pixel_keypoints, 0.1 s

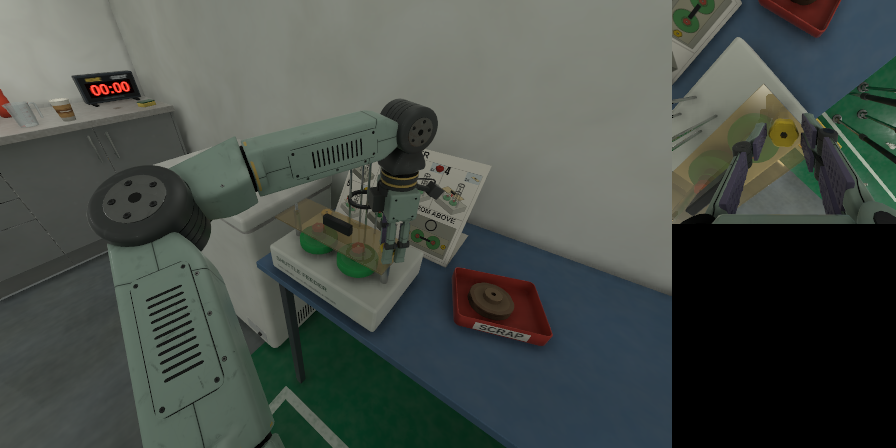R 110 46 560, 1 80 59, 16 59 -80, 44. Base. Camera 515, 0 -80 -59

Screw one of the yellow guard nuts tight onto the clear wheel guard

R559457501540521491564543511 B500500500
